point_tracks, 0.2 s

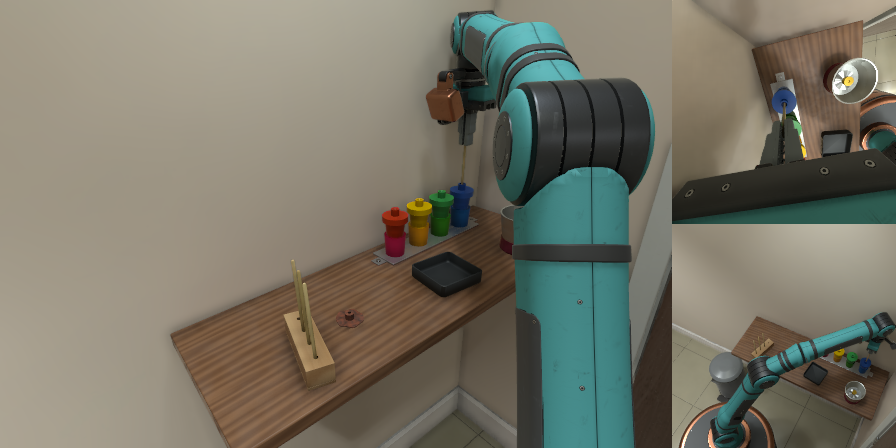R 303 -197 933, 6 90 43, 60 31 -74, 4. Base. Camera 458, -6 -90 -42
0: (469.0, 84.6, 0.881)
1: (460.6, 137.8, 0.941)
2: (469.3, 139.4, 0.924)
base: (0.000, 0.000, 0.000)

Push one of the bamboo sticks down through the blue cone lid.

0: (467.2, 106.9, 0.902)
1: (459.7, 157.8, 0.961)
2: (466.9, 159.4, 0.945)
